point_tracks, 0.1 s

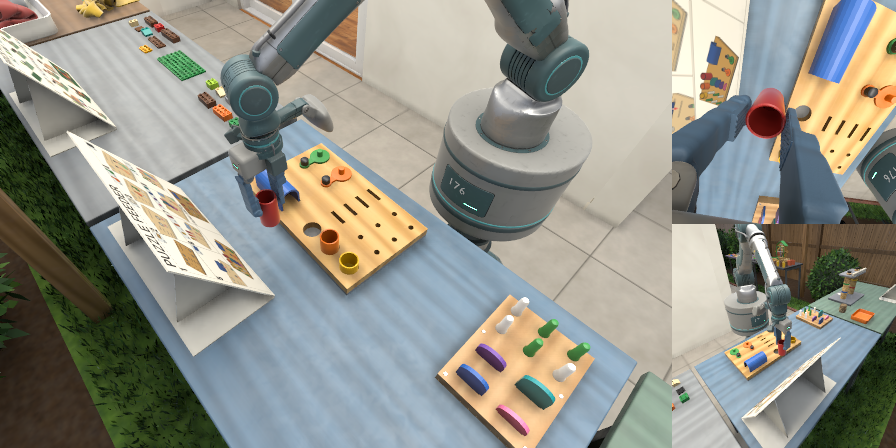R -122 -55 776, 4 61 79, 76 -53 38, 41. Base. Camera 729, 1 -63 -78
0: (264.0, 151.2, 0.681)
1: (262.5, 203.8, 0.764)
2: (287.0, 188.7, 0.787)
base: (0.000, 0.000, 0.000)

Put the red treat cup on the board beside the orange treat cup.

0: (266.1, 148.6, 0.681)
1: (265.4, 200.8, 0.765)
2: (287.2, 187.5, 0.786)
base: (-0.035, 0.000, 0.000)
